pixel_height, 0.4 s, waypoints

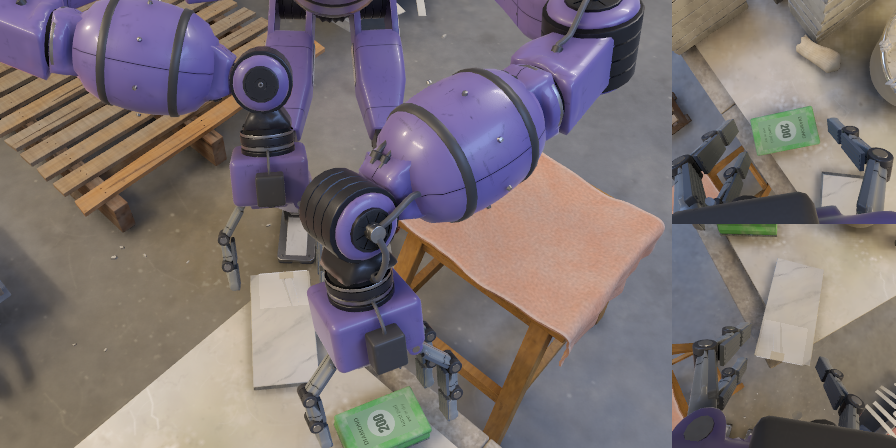R -70 699 458, 5 85 -52, -99 0 -10, 100. L 51 672 263, 15 91 -38, -93 0 -37, 118. Camera 705, 0 79 61, 100 0 0

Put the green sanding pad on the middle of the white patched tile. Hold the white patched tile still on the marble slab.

R278277003500501500469 L381417030500500500460
